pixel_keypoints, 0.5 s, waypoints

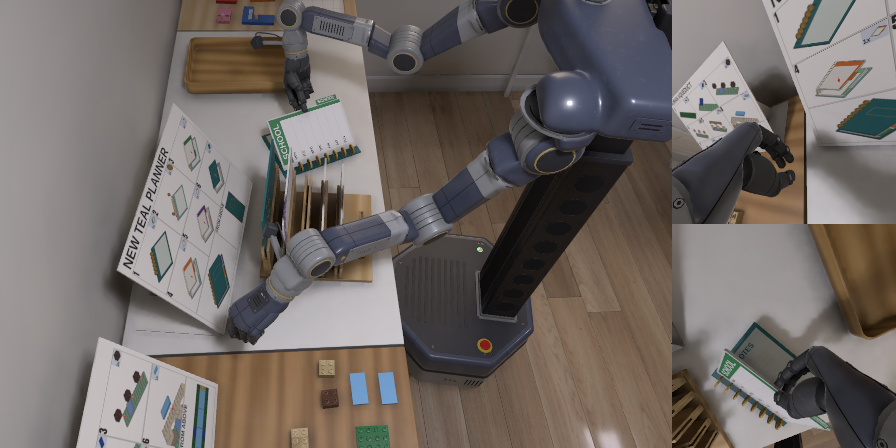R -88 -307 1405, 36 93 1, -33 12 94, 0, tips 15 39 124, 23 54 125, 7 53 124, -10 43 55, -22 42 51. L -168 203 1043, -9 59 80, 86 -36 36, 8, tips 15 -36 125, 23 -58 126, 6 -58 125, -10 -40 66, -22 -39 59. Base. Camera 1075, 4 -57 -82

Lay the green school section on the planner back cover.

R451270509466332513464335513t501520492i499491497m499492496r500499500l500500501 L412608500420648499409655501t499501500i500499500r500500500l500500500 B500500500
